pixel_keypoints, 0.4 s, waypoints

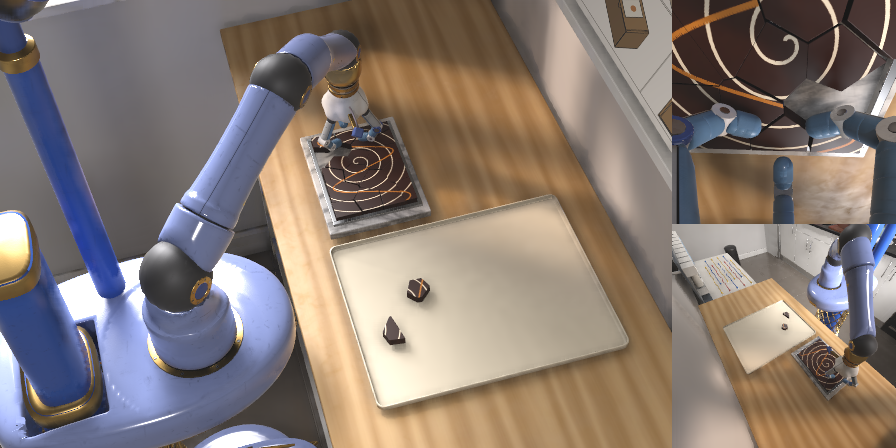R 24 -176 2167, 6 57 82, -97 -16 19, 41, tips 0 -29 132, 24 14 132, -25 14 133. Base. Camera 2428, -8 -63 -77

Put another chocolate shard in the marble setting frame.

R506307498526370497494363498t500500500i501501500m499501500 B500500500
